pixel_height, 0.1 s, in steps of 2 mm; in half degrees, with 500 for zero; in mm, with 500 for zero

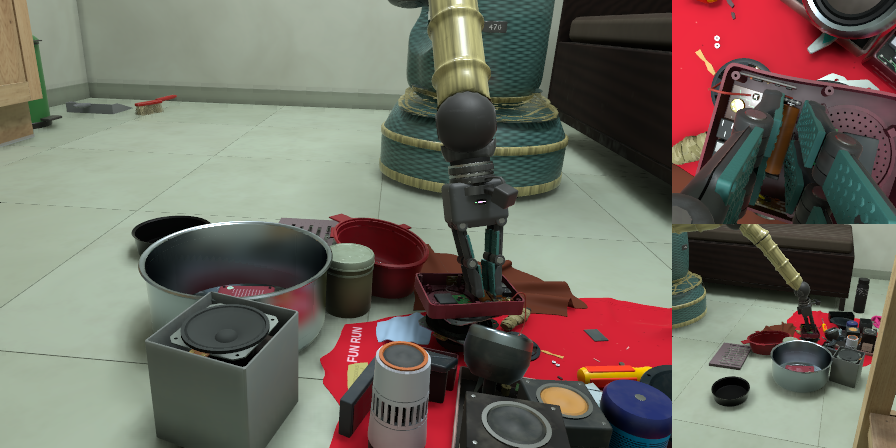R 223 347 695, 15 95 -28, -99 13 -9, 14. Camera 449, 1 35 94, 100 -2 0

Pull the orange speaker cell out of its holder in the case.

R481281051500500500513
